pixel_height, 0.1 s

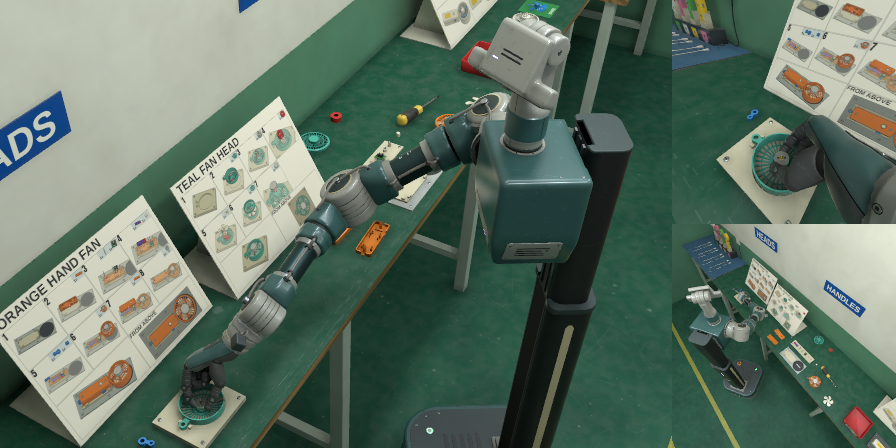R -267 1317 971, -10 87 -49, -99 -1 17, 7, tips 20 32 124, 16 62 124, 7 45 63, -10 42 56, -22 42 51. Base. Camera 1337, 0 66 75, 100 0 0

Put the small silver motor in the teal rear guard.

R200403018501500498493t500540479i508460478m500500500r500500500l501500500 B500500500
